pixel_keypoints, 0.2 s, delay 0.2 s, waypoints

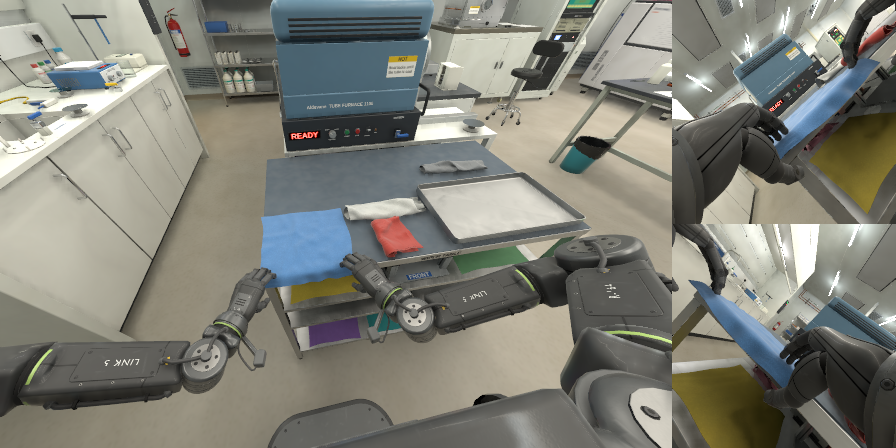R 35 132 581, -38 16 91, -45 -89 -3, 47, tips 12 9 104, 18 70 105, 4 69 105, -11 69 102, -24 72 92. L -166 160 555, 15 8 99, -18 98 -6, 47, tips 12 -10 105, 18 -70 105, 3 -69 105, -11 -69 102, -23 -72 91. Base. Camera 506, 0 -69 -72

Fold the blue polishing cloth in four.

R536576507518591506505553505t500499500i500500500m500502500r500502500l501501500 L407610504430615503436571504t500501500i500500500m500498500r500498500l500500500 B500500500
